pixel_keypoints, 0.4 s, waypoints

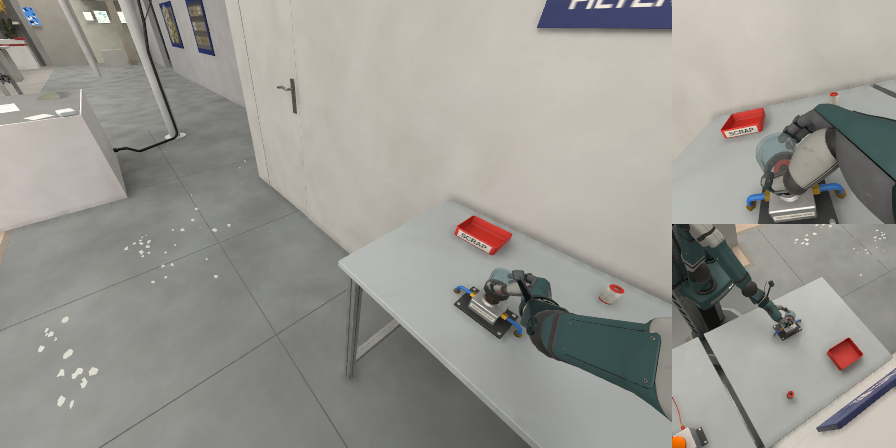R 410 143 642, -23 0 97, 96 -17 23, 49, tips 15 14 124, 21 78 125, 4 79 125. Base. Camera 626, 0 -80 -61

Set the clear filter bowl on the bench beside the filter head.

R755585441687570461707565450t501511499i500494500m500496499 B500500500
